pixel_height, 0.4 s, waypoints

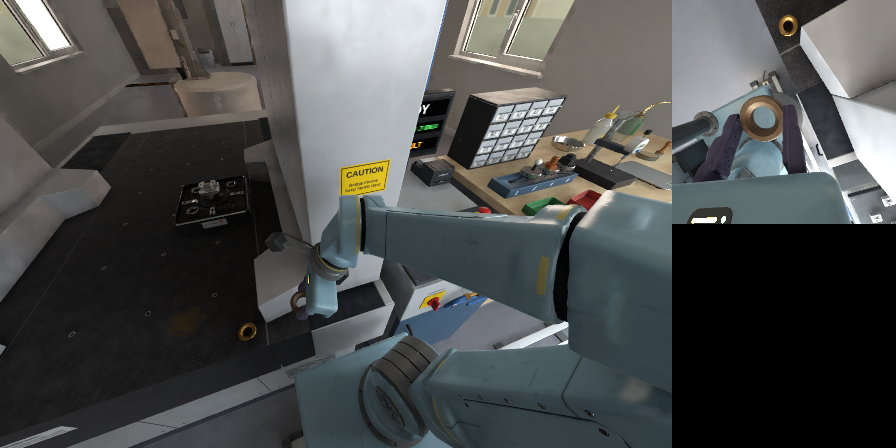R -62 392 223, -50 86 -4, -7 0 100, 44. Base. Camera 636, 0 70 72, 100 0 0

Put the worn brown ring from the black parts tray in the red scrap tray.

R303288244500500500490 B501404500
